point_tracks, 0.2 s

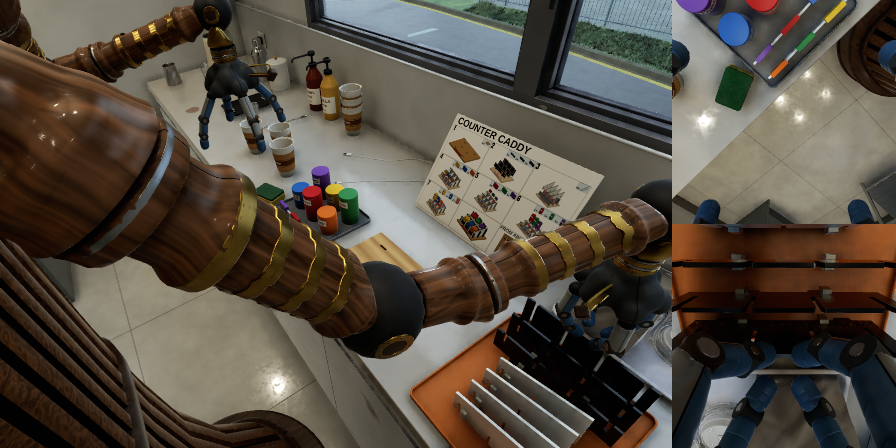R 465 192 702, 9 75 65, 21 -66 72, 27, tips 0 -24 179, 23 0 178, 0 23 179, -23 0 179. L -244 -252 1032, 9 76 65, 54 51 -67, 195, tips 0 110 179, 110 0 179, 0 -110 179, -110 0 179. Base. Camera 1641, -9 -75 -65
0: (617.6, 286.8, 0.623)
1: (595.8, 340.8, 0.685)
2: (588.8, 318.6, 0.719)
3: (0.000, -0.024, 0.179)
4: (0.023, 0.000, 0.178)
5: (0.000, 0.023, 0.179)
6: (-0.023, 0.000, 0.179)
10: (231.4, 83.8, 0.954)
11: (259.8, 143.5, 0.960)
12: (229.0, 115.2, 1.104)
13: (0.000, 0.110, 0.179)
14: (0.110, 0.000, 0.179)
15: (0.000, -0.110, 0.179)
16: (-0.110, 0.000, 0.179)
base: (0.000, 0.000, 0.000)

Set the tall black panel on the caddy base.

0: (617.7, 287.4, 0.622)
1: (595.9, 341.5, 0.684)
2: (588.8, 319.1, 0.718)
4: (0.023, 0.000, 0.179)
10: (231.3, 83.8, 0.954)
11: (259.8, 143.5, 0.959)
12: (228.9, 115.2, 1.104)
